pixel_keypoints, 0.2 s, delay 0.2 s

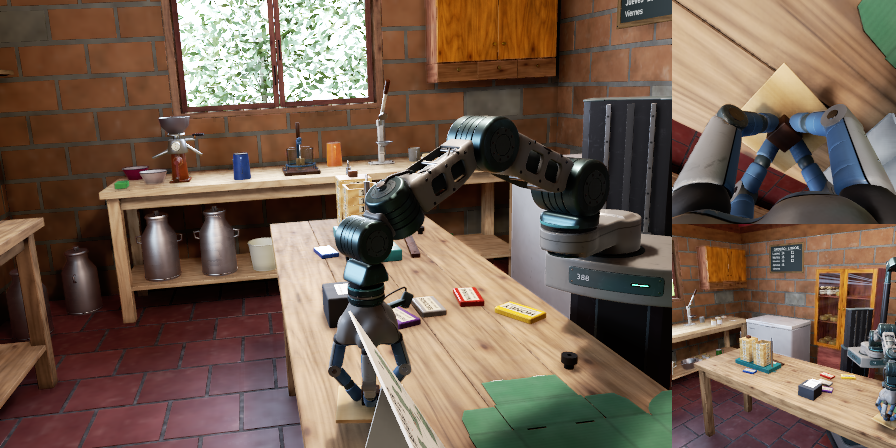R 57 278 1017, 5 97 22, -5 23 -97, 24, tips 0 -22 156, 22 0 156, 0 22 156, -21 0 156. Base. Camera 567, -5 -97 -22

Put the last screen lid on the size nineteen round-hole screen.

R526564510527660502531670517t500520489i469500481m500468480r533500479 B500500500
